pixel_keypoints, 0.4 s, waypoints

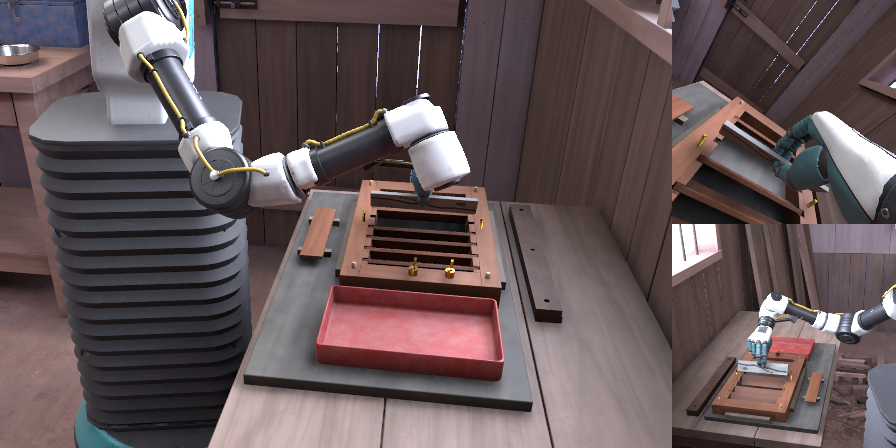R 155 -48 1161, 4 62 78, 12 -78 62, 3, tips 15 37 124, 24 55 125, 7 55 126, -10 43 55, -22 41 51. Base. Camera 603, 1 -89 -46

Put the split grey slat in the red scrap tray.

R591386500586464502586452499t501510497i499495498m499493497r500500500l500500500 B500500500
